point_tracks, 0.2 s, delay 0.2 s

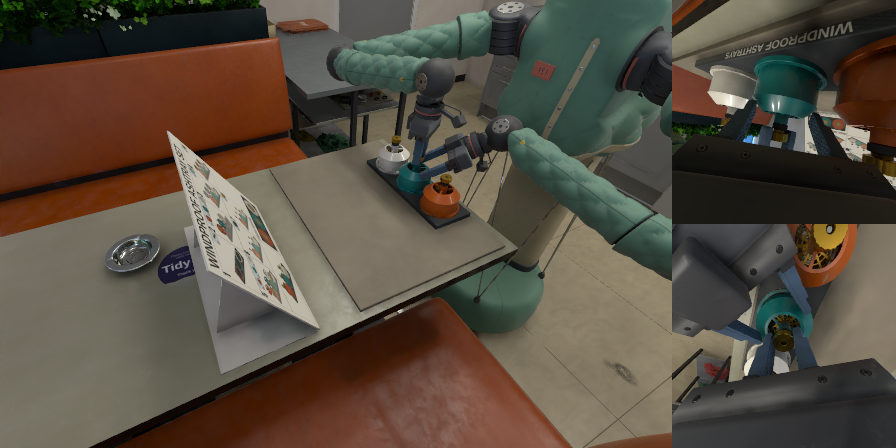R 227 -183 919, -1 74 68, -52 57 -63, 26. L 245 -159 934, -82 31 49, -18 67 -72, 74. Base. Camera 1351, 1 -74 -68
0: (426.7, 114.2, 0.837)
1: (421.1, 152.4, 0.933)
2: (414.9, 160.0, 0.904)
10: (466.7, 147.5, 0.876)
11: (423.4, 175.2, 0.901)
12: (423.0, 156.7, 0.968)
base: (0.000, 0.000, 0.000)

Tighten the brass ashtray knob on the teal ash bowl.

0: (426.6, 115.1, 0.839)
1: (424.8, 153.0, 0.935)
2: (411.0, 160.8, 0.905)
10: (465.1, 149.4, 0.880)
11: (422.4, 177.4, 0.905)
12: (421.9, 159.2, 0.972)
